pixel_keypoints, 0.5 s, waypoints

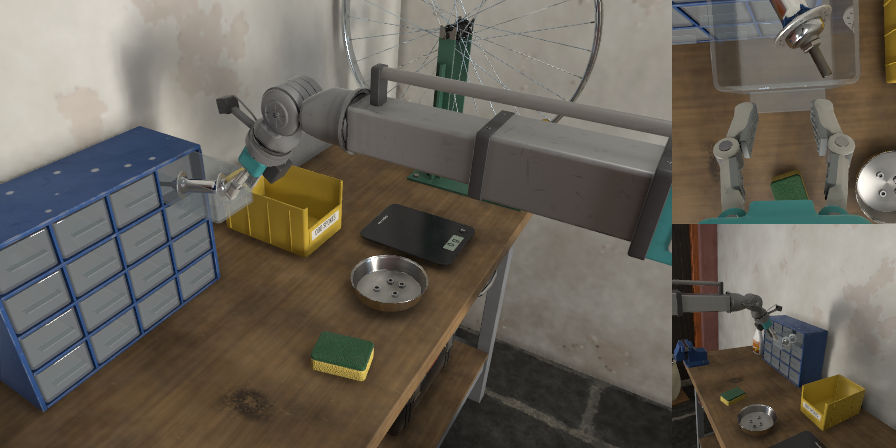R -149 -59 894, -47 51 72, 56 -45 69, 35. Camera 717, -1 -84 -54

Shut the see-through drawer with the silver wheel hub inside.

R407361531369441528392421527
